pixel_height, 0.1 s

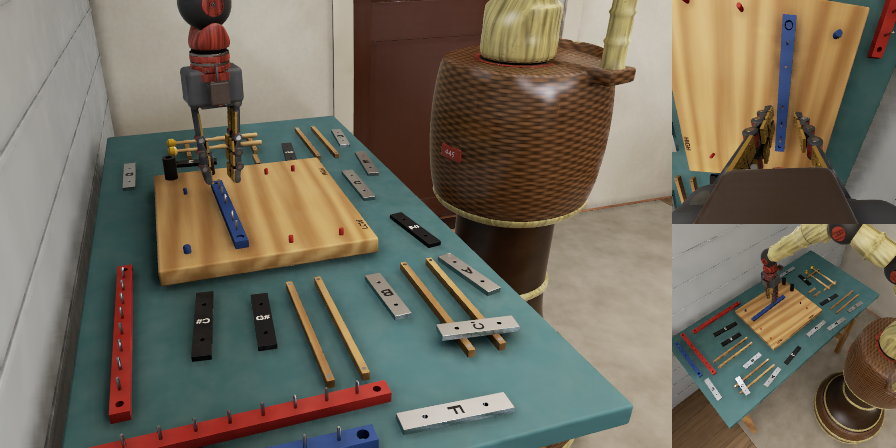R -207 380 954, -1 100 0, -90 -1 -44, 33. Base. Camera 488, 0 46 89, 100 1 0

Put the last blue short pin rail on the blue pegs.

R219176116500468499500 B500500500
